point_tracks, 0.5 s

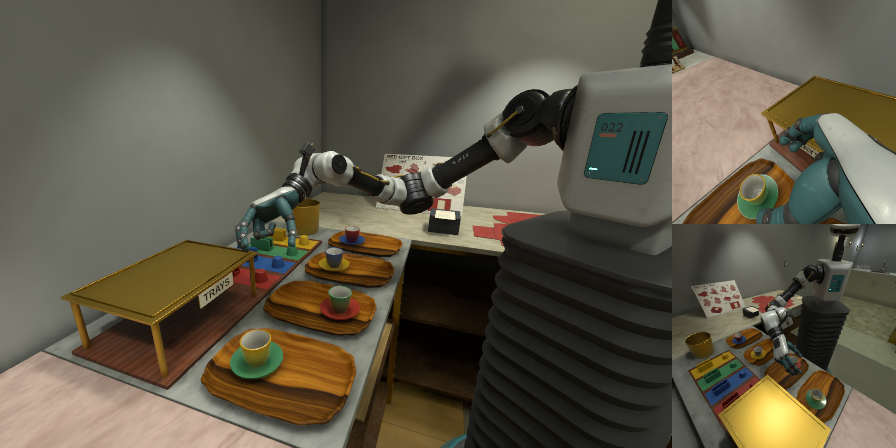R -136 37 629, 12 87 -47, -98 4 -17, 75, tips 15 2 124, 24 92 125, 6 92 125, -10 40 66, -21 39 60. Base. Camera 445, 2 -95 -32
0: (266.9, 192.1, 0.685)
1: (291.5, 240.2, 0.637)
2: (243.3, 242.4, 0.621)
3: (0.015, 0.002, 0.124)
4: (0.024, 0.092, 0.125)
5: (0.006, 0.092, 0.125)
6: (-0.010, 0.040, 0.066)
7: (-0.021, 0.039, 0.060)
base: (0.000, 0.000, 0.000)

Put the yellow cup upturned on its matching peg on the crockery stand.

0: (266.4, 192.6, 0.687)
1: (291.1, 240.5, 0.639)
2: (242.8, 242.8, 0.622)
4: (0.024, 0.093, 0.125)
base: (0.062, 0.087, -0.003)
